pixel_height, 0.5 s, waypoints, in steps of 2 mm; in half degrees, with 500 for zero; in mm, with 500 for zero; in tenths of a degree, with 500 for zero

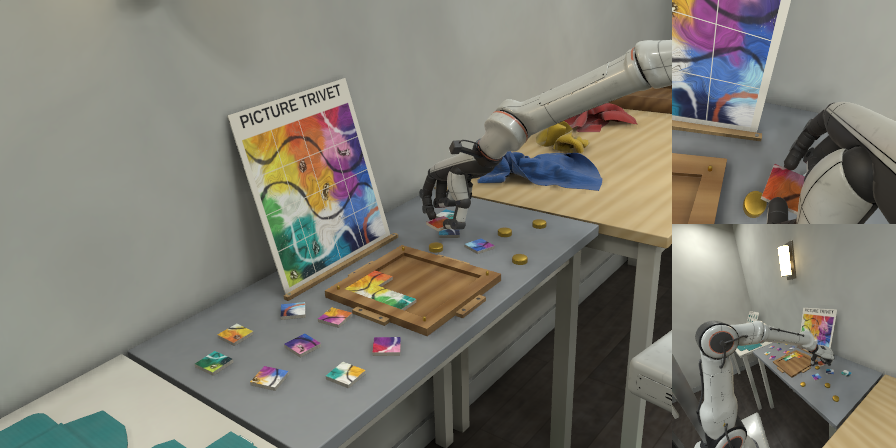R 176 658 1480, -24 97 -10, -44 -1 90, 24, tips 24 34 156, 24 96 157, 9 64 89, -15 61 80, -31 60 73. Base. Camera 1528, -3 40 92, 100 8 0

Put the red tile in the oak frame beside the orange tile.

R416237434500563500485t501517494i502484493m500500501r501500501l501500500
